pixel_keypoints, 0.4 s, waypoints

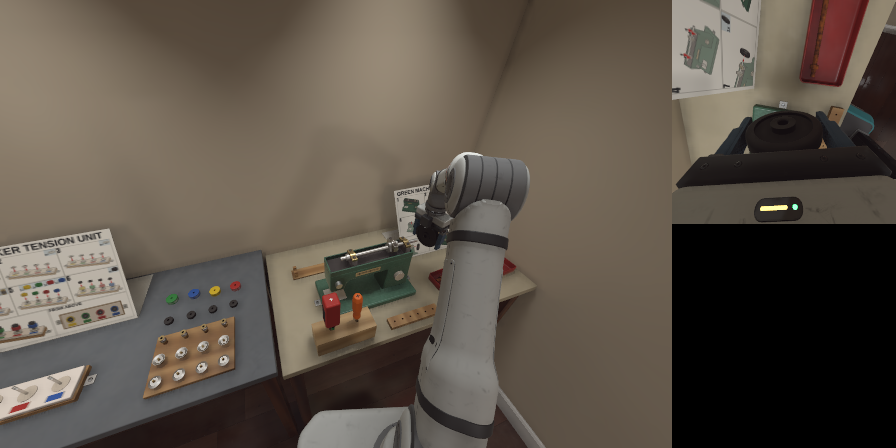R 326 52 859, 0 78 62, 56 52 -65, 87. Base. Camera 767, 0 -79 -62

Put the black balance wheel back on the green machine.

R593485497577513497593538496 B500500500
